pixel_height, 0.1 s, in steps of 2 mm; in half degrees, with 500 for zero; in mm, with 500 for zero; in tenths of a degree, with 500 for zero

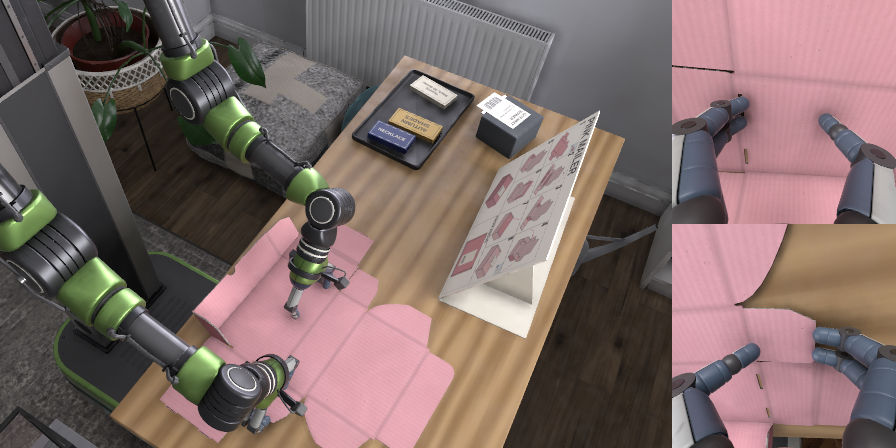R -82 1088 397, 5 100 7, -55 8 -83, 51, tips 0 -33 130, 12 36 132, -12 36 132. L -22 1082 618, 0 100 0, -56 0 -83, 78, tips 0 48 144, 12 -45 146, -12 -49 145. Base. Camera 1900, 3 80 60, 100 -3 0

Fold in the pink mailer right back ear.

R275394414500500500485t500500500i500492498m500492498 L308298401502500499485t500498501i500502500m500505502 B500500500
